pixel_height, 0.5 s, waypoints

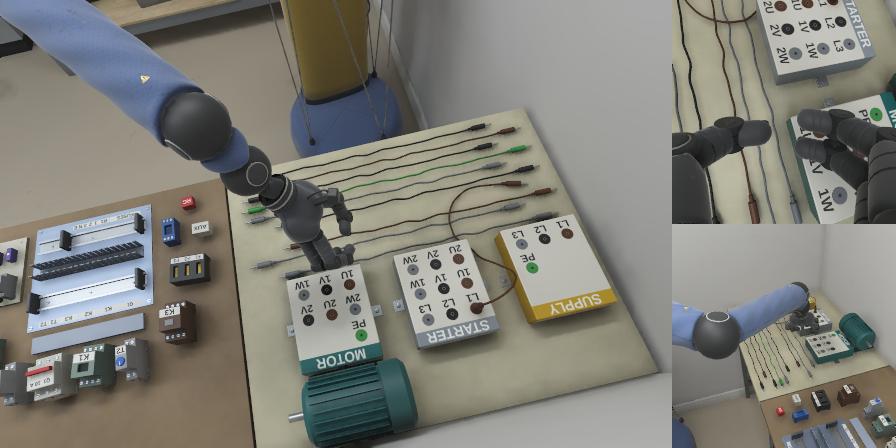R -43 723 271, 52 84 -14, -11 -10 -99, 22, tips 0 -23 159, 15 21 160, -15 21 160. Camera 846, -8 92 39, 100 9 0

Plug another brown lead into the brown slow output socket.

R299238035508469564499t500500500i500500500m500500500
